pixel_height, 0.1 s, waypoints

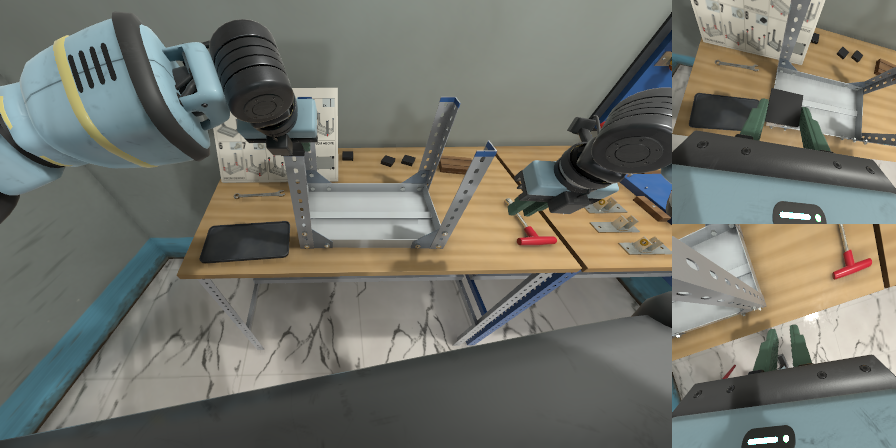R 358 340 337, 4 94 34, 100 0 -9, 18. L -82 253 423, 2 77 64, 100 -2 -1, 43. Base. Head -10 49. Camera 576, 0 75 66, 100 0 0

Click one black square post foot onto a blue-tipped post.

R521208236500500499500 L293151307499500500490 B501500500 E499500
